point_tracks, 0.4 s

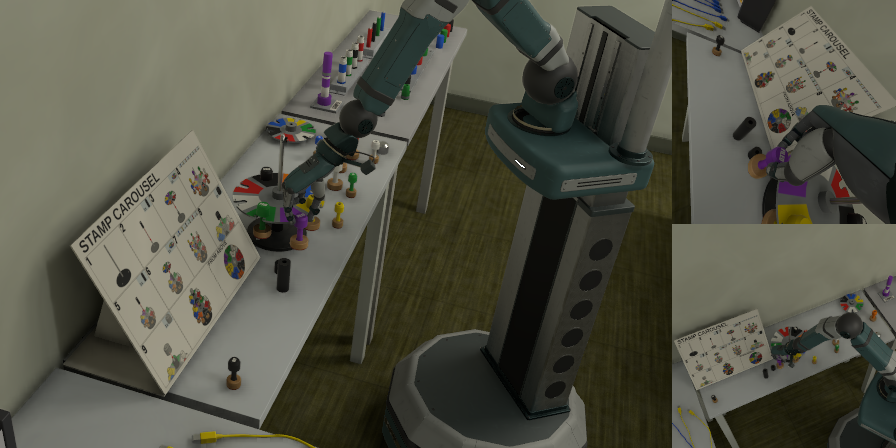R -73 -14 1712, -9 83 55, -92 14 -36, 13, tips 15 26 124, 16 64 126, 6 45 63. Base. Camera 1071, 9 -83 -55
0: (303.4, 165.9, 1.646)
1: (306.9, 215.3, 1.718)
2: (291.9, 217.5, 1.706)
3: (0.015, 0.026, 0.124)
4: (0.016, 0.064, 0.126)
5: (0.006, 0.045, 0.063)
base: (0.000, 0.000, 0.000)

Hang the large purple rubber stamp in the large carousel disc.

0: (302.8, 165.6, 1.648)
1: (303.4, 215.2, 1.718)
2: (294.3, 216.6, 1.711)
3: (0.016, 0.037, 0.121)
4: (0.016, 0.053, 0.122)
